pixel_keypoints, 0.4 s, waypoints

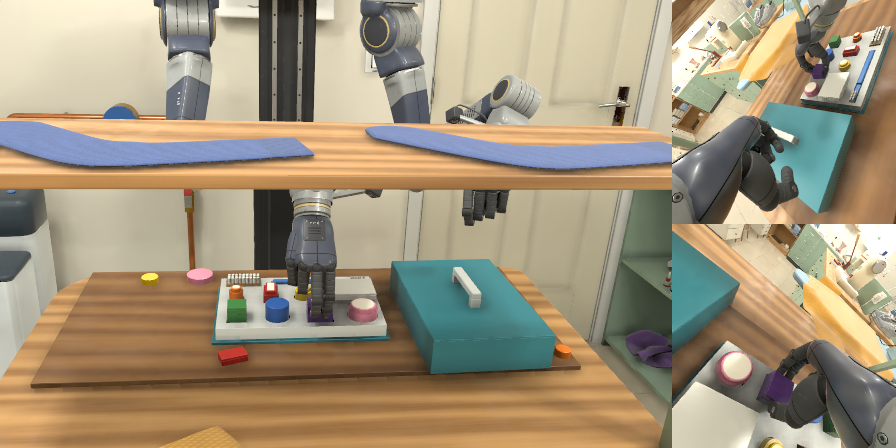R -25 128 1020, -5 94 34, 8 35 -94, 34, tips 15 18 124, 23 67 125, 6 68 124, -10 43 56, -22 42 51. L 244 1 1124, -4 93 35, 48 -29 83, 11, tips 18 -28 107, 17 -66 108, 6 -44 74, -10 -40 66, -21 -39 60. Base. Camera 541, 4 -93 -35

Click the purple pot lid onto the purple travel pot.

R486507496482602492484619505t501521496i499490498m500493499r500500500l500500500 L645400499640495501634504497t500500500i500500500m500500500r500500499l500500500 B500500500
